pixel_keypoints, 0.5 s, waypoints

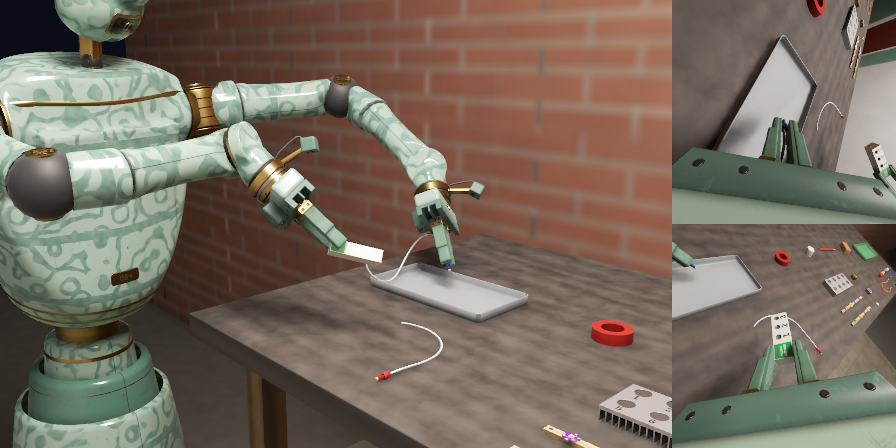R -1 28 1081, 73 68 -8, 17 -28 -94, 24. L 202 63 1293, 11 83 -55, -44 -46 -77, 9. Camera 436, -1 -97 -24

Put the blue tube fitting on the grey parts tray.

R442447500498528489500523511 L597478503606555506611561500
